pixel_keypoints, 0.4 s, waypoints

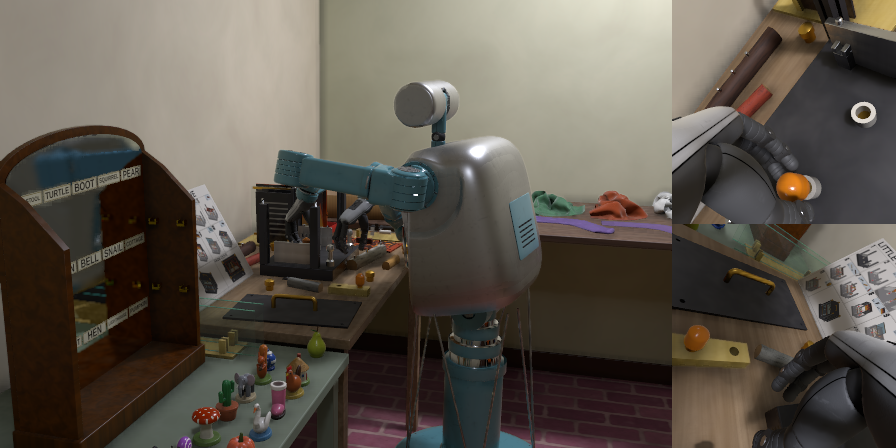R 48 66 2180, 1 98 21, -86 11 -49, 40, tips 15 20 125, 23 74 126, 6 74 125. L -91 54 2306, 28 96 6, 84 -21 -50, 31, tips 15 -23 125, 24 -70 126, 7 -69 125. Base. Camera 644, 0 -98 -22

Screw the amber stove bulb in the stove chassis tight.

R516471500525530501505535499t500500500i500500500m500500500 L457470489475522507463529493t500493500i500507499m500505500
